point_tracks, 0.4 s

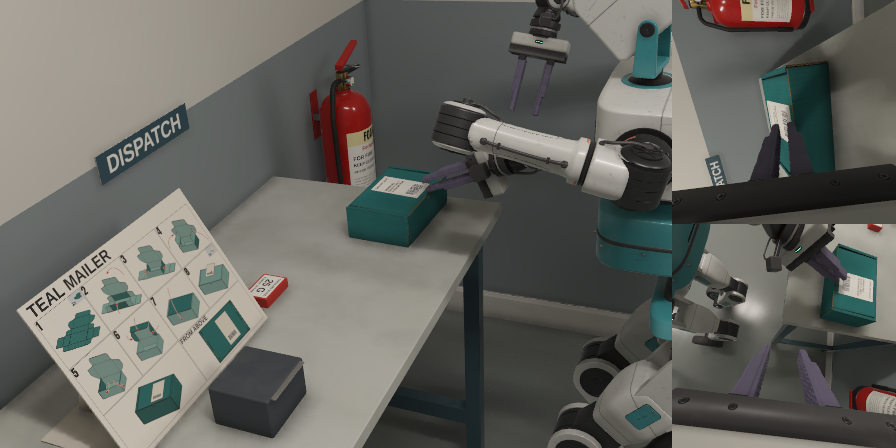R 440 -271 1945, -22 97 14, -90 -25 35, 44. L 210 -92 1858, -77 23 60, 44 86 24, 12. Base. Camera 1698, -9 -88 -47
0: (536.3, 56.0, 1.928)
1: (537.0, 110.0, 1.933)
2: (509.9, 104.3, 1.956)
10: (476.0, 167.4, 1.785)
11: (432.3, 188.0, 1.861)
12: (426.3, 175.4, 1.854)
base: (0.000, 0.000, 0.000)

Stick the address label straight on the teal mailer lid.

0: (536.2, 56.0, 1.928)
1: (536.9, 109.9, 1.933)
2: (509.9, 104.3, 1.956)
10: (464.3, 151.7, 1.782)
11: (426.9, 180.9, 1.859)
12: (421.5, 173.8, 1.857)
